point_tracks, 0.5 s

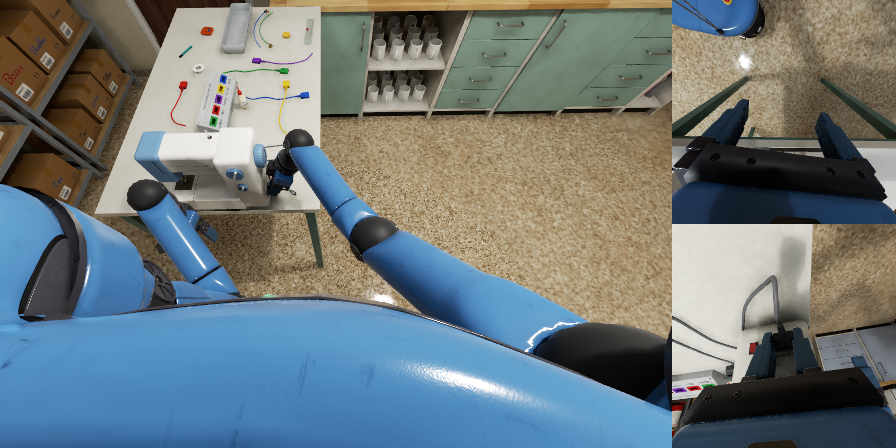R -198 -117 836, -47 37 80, 2 91 -41, 27. L -415 31 783, 0 41 91, -99 -13 6, 94. Camera 1598, 0 -41 -91
0: (284.9, 166.0, 0.740)
1: (273.5, 180.3, 0.846)
2: (272.3, 192.8, 0.826)
10: (173.7, 215.8, 0.674)
11: (177.9, 230.9, 0.786)
12: (214.5, 236.0, 0.780)

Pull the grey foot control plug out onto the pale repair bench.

0: (287.9, 165.8, 0.739)
1: (276.1, 181.6, 0.843)
2: (275.2, 191.1, 0.828)
10: (173.3, 215.9, 0.674)
11: (177.6, 231.0, 0.786)
12: (214.2, 236.1, 0.780)
